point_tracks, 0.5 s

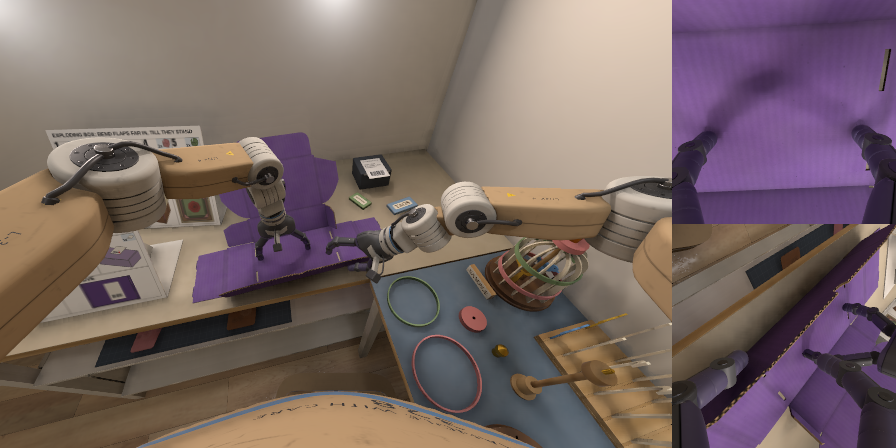R 14 89 568, -64 35 69, -72 -60 -36, 61, tips 0 -40 146, 0 37 146. L -151 80 655, 0 65 76, -96 20 -17, 121, tips 0 69 146, 0 -68 147. Base. Head 0 49. Camera 1362, 0 -66 -75
0: (376.6, 245.0, 0.486)
1: (351.4, 266.6, 0.583)
2: (328.9, 249.4, 0.554)
3: (0.000, -0.040, 0.146)
4: (0.000, 0.037, 0.146)
10: (275.2, 223.6, 0.564)
11: (258.9, 255.8, 0.643)
12: (307.2, 245.1, 0.667)
13: (0.000, 0.069, 0.146)
14: (0.000, -0.068, 0.147)
base: (0.000, 0.000, 0.000)
head: (0.000, 0.851)

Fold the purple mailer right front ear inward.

0: (388.1, 224.7, 0.522)
1: (360.4, 250.8, 0.608)
2: (341.9, 239.8, 0.575)
3: (0.000, -0.035, 0.146)
4: (0.000, 0.034, 0.146)
10: (276.4, 227.6, 0.572)
11: (262.7, 258.3, 0.652)
12: (305.5, 249.1, 0.673)
13: (0.000, 0.061, 0.148)
14: (0.000, -0.057, 0.149)
